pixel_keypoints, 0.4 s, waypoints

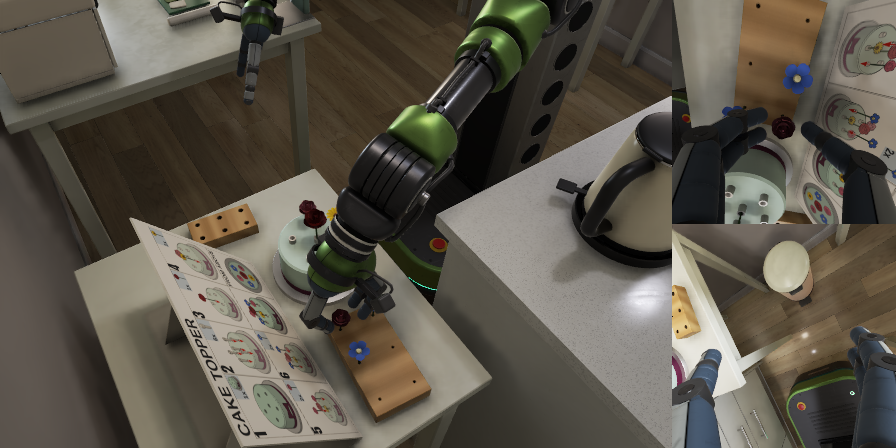R -171 -273 1041, -24 83 51, -17 -55 82, 126, tips 0 -75 146, 12 74 147, -12 74 147. L 10 125 743, 3 66 75, -82 45 -36, 34, tips 0 26 145, 12 -25 146, -12 -25 147. Base. Camera 730, 0 -64 -77

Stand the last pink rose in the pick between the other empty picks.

R421194501413309501410270501i500500500m500500500 L505563512489656509523623511t500500500i500500500m500501500 B500500500
